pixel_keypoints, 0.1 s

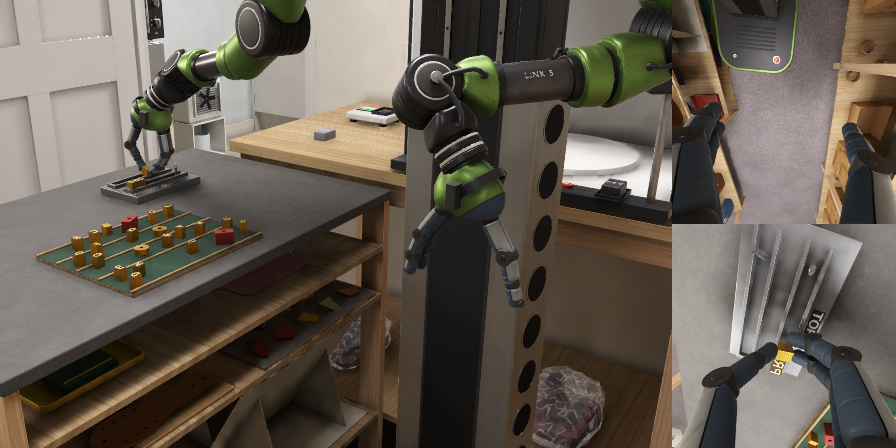R -417 -131 1642, -15 91 39, 97 22 -14, 10, tips 0 -15 145, 12 11 145, -12 14 147. L 160 67 931, -1 93 36, 73 25 -63, 126, tips 0 75 145, 12 -74 147, -12 -74 147. Base. Camera 533, 0 -93 -36

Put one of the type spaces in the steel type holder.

R316338502309413501317416502t500503499i500500500m500495498 L632443500 B500500500
